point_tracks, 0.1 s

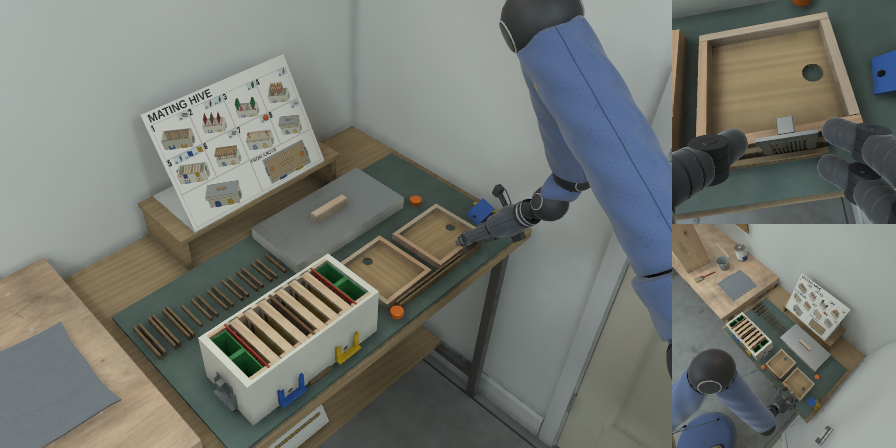R 340 30 1622, -41 28 87, 84 -26 48, 55, tips 0 -39 177, 15 38 178, -15 38 178. Base. Camera 1189, -1 -75 -66
0: (505.6, 221.5, 1.518)
1: (463.0, 239.6, 1.604)
2: (485.6, 231.3, 1.640)
3: (0.000, -0.039, 0.177)
4: (0.015, 0.038, 0.178)
5: (-0.015, 0.038, 0.178)
base: (0.000, 0.000, 0.000)

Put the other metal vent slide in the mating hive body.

0: (504.9, 211.2, 1.511)
1: (463.3, 234.2, 1.593)
2: (485.0, 225.4, 1.631)
3: (0.000, -0.040, 0.177)
5: (-0.015, 0.037, 0.178)
